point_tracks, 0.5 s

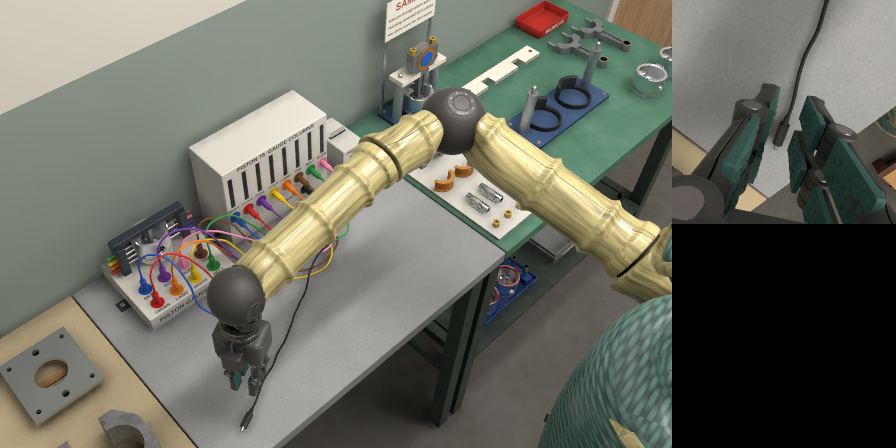R -150 258 1228, -2 66 75, 95 25 -19, 20. Camera 1174, 0 -66 -75
0: (241.5, 336.2, 1.138)
1: (236.3, 371.2, 1.232)
2: (258.0, 378.0, 1.224)

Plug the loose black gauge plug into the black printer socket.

0: (243.9, 344.1, 1.151)
1: (239.6, 378.7, 1.245)
2: (260.7, 385.4, 1.236)
